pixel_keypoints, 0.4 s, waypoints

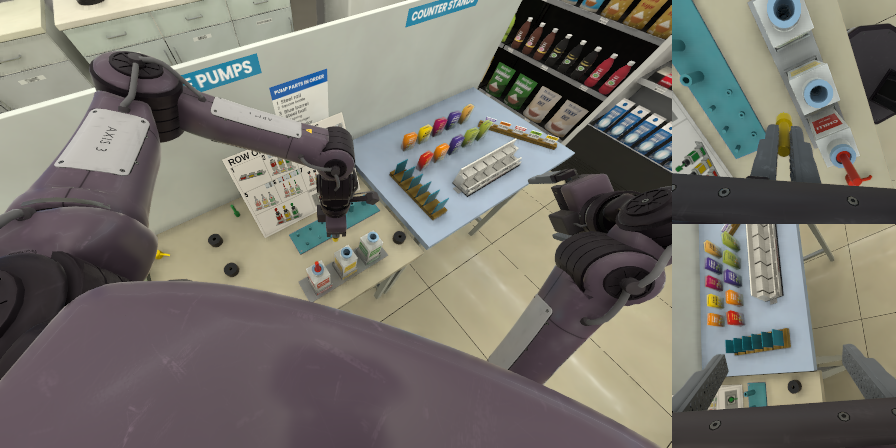R 411 -31 467, 20 -15 97, 44 90 5, 110. L -1 20 681, 0 50 87, 4 87 -50, 10. Base. Camera 1581, 0 -50 -87

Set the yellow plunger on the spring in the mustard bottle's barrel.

R765484501 L512493461509531470510521463 B500500500
